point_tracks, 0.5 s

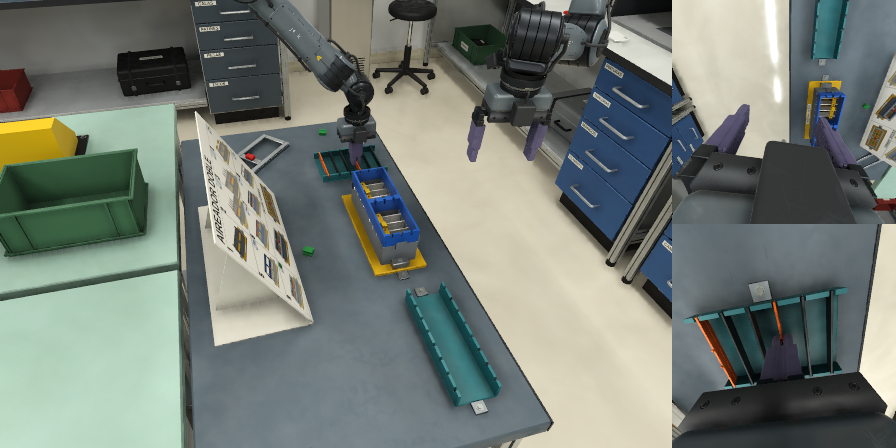R 53 -181 1327, 0 74 67, 97 -17 19, 2. L 296 -129 857, -1 74 67, -100 2 -4, 94. Base. Camera 1631, 1 -74 -67
0: (355.7, 119.5, 1.247)
1: (350.3, 158.4, 1.325)
2: (358.1, 157.2, 1.329)
10: (518.1, 88.7, 0.776)
11: (468.8, 151.4, 0.855)
12: (531.3, 150.3, 0.859)
base: (0.000, 0.000, 0.000)

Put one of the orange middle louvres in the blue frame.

0: (356.1, 110.8, 1.229)
1: (350.9, 150.7, 1.308)
2: (358.1, 149.7, 1.312)
10: (518.0, 88.7, 0.776)
11: (468.7, 151.4, 0.855)
12: (531.2, 150.3, 0.859)
